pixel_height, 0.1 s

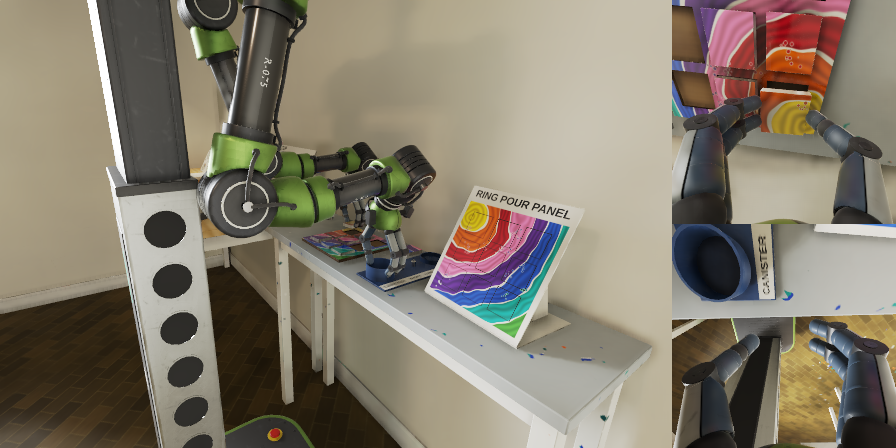R 105 332 760, 0 100 0, 60 0 -80, 55, tips 0 -37 145, 12 36 147, -12 36 147. L 61 369 1213, 5 100 -8, -54 10 84, 47, tips 0 33 145, 12 -32 147, -12 -32 147. Base. Camera 420, 0 30 95, 100 0 0

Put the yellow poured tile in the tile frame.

R380263087500500500501t500500500i500500500m500500500 L352222045501500500485t500491498i500508499m500508499 B500500500
